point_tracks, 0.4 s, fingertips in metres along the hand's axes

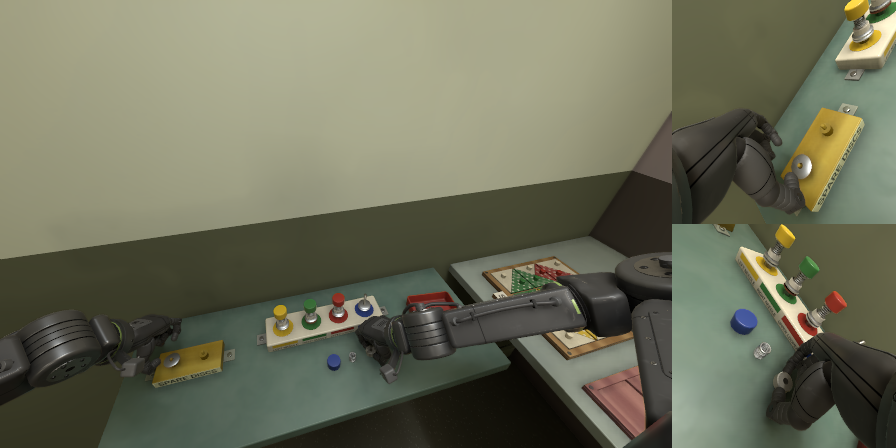R 76 279 576, 0 83 56, -62 -44 65, 9, tips 15 24 90, 15 53 92, 5 37 54, -8 35 49, -18 35 44. L -330 250 519, 0 83 56, -14 56 -82, 23, tips 13 -14 90, 14 -64 92, 5 -37 62, -8 -34 55, -18 -33 50. Base. Camera 1317, 0 -83 -56
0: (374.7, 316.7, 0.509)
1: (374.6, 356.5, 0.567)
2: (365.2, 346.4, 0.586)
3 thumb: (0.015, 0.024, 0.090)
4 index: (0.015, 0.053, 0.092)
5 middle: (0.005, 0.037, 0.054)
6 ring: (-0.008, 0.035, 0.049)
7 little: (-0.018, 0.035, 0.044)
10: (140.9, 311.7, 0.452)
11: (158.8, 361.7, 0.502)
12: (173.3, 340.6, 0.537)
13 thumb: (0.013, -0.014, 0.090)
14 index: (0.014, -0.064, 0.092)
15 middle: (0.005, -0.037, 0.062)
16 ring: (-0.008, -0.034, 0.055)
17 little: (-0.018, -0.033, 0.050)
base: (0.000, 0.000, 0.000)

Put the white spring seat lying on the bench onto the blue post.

0: (373.0, 278.0, 0.505)
1: (371.7, 320.6, 0.566)
2: (365.2, 314.4, 0.579)
3 thumb: (0.015, 0.027, 0.089)
4 index: (0.016, 0.048, 0.090)
5 middle: (0.005, 0.038, 0.054)
10: (141.0, 311.7, 0.452)
11: (158.6, 361.9, 0.501)
12: (173.4, 340.5, 0.537)
13 thumb: (0.013, -0.014, 0.091)
14 index: (0.013, -0.064, 0.092)
